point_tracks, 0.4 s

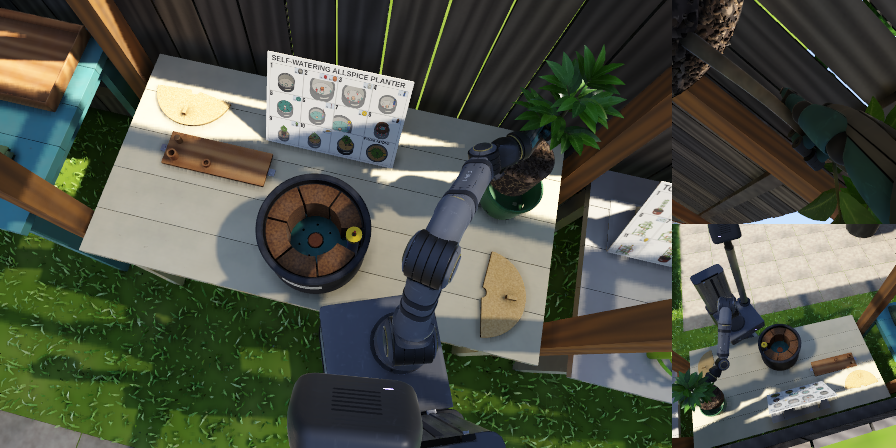R 521 -193 1062, 97 22 7, 19 -95 24, 0, tips 54 81 66, 19 39 47, 4 38 45. Base. Camera 1395, 0 -28 -96
0: (515.2, 125.4, 1.053)
1: (565.3, 141.6, 1.059)
2: (565.9, 133.6, 1.064)
3: (0.054, 0.081, 0.066)
4: (0.019, 0.039, 0.047)
5: (0.004, 0.038, 0.045)
base: (0.000, 0.000, 0.000)

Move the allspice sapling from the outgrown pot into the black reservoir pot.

0: (469.6, 126.5, 1.029)
1: (521.3, 137.7, 1.040)
2: (521.1, 129.4, 1.045)
3: (0.054, 0.080, 0.067)
4: (0.019, 0.041, 0.046)
5: (0.004, 0.042, 0.043)
